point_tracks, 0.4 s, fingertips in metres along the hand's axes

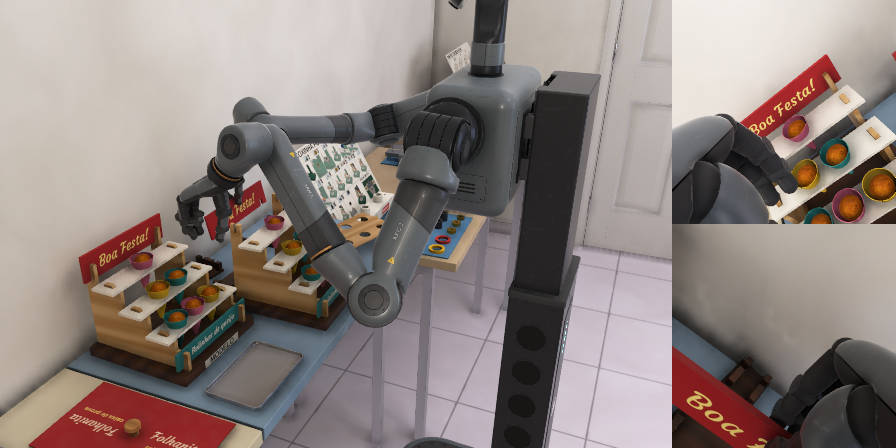R -251 -59 1624, 23 92 31, -88 6 48, 1, tips 17 37 123, 24 54 125, 6 54 124, -13 42 57. L -247 15 1269, 0 91 41, 91 17 -37, 34, tips 17 -21 124, 26 -71 125, 6 -72 124, -13 -40 66. Base. Camera 837, -1 -91 -42
0: (219.4, 152.5, 1.587)
1: (236.6, 198.8, 1.619)
2: (229.9, 199.4, 1.629)
3 thumb: (0.017, 0.037, 0.123)
4 index: (0.024, 0.054, 0.125)
5 middle: (0.006, 0.054, 0.124)
6 ring: (-0.013, 0.042, 0.057)
10: (201.3, 172.2, 1.219)
11: (218.7, 233.4, 1.259)
12: (195.0, 228.6, 1.279)
13 thumb: (0.017, -0.021, 0.124)
14 index: (0.026, -0.071, 0.125)
15 middle: (0.006, -0.072, 0.124)
16 ring: (-0.013, -0.040, 0.066)
base: (0.000, 0.000, 0.000)

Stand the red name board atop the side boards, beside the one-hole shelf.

0: (230.5, 126.4, 1.537)
1: (249.1, 174.4, 1.568)
2: (242.3, 175.4, 1.577)
3 thumb: (0.020, 0.057, 0.115)
4 index: (0.023, 0.042, 0.120)
5 middle: (0.006, 0.047, 0.120)
6 ring: (-0.013, 0.041, 0.058)
10: (201.5, 172.1, 1.219)
11: (218.9, 233.2, 1.259)
12: (195.0, 228.4, 1.279)
13 thumb: (0.016, -0.021, 0.124)
15 middle: (0.006, -0.072, 0.125)
